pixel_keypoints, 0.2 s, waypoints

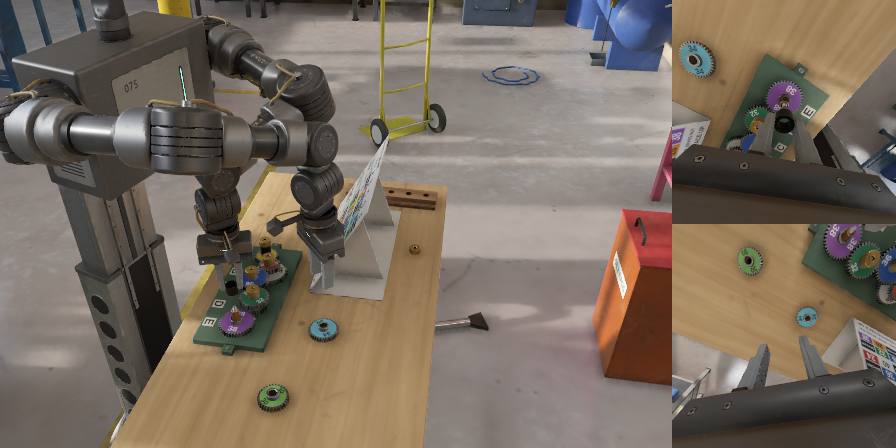R -28 101 1206, 2 83 56, -48 -49 73, 41. L -226 128 1322, 3 82 57, -99 10 -9, 26. Base. Camera 988, -2 -83 -56

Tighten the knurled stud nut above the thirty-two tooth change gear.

R482500501492587501478562501 L388523503390591504399590502 B500500500
